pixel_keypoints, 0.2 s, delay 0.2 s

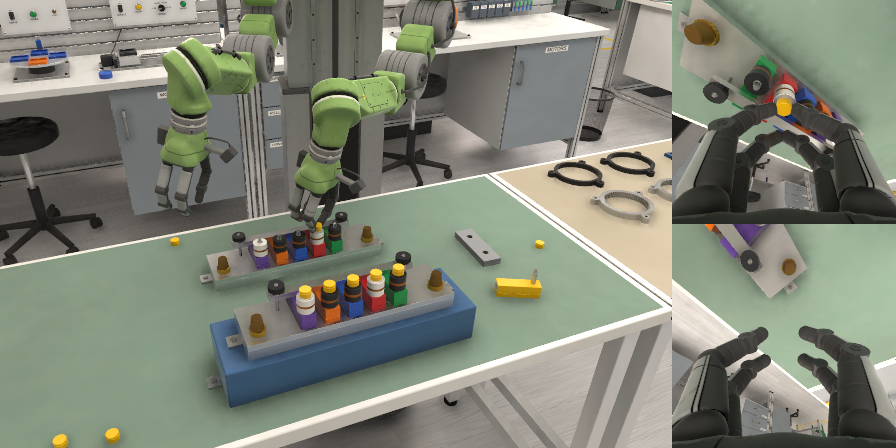R -279 -44 1057, -20 81 55, -25 51 -83, 33, tips 18 -25 147, 18 24 146, -18 24 146, -18 -25 147. L -52 -10 1131, -21 76 61, -52 45 -73, 12, tips 18 14 146, 18 -15 145, -18 -7 146, -18 4 146. Base. Camera 680, 0 -85 -52

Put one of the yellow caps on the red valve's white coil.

R351377500353456494343470506t500509498i500488497m500488497r500513497 L484416500467497498478485502t500503500i500497500m500497500r500502500 B500500500
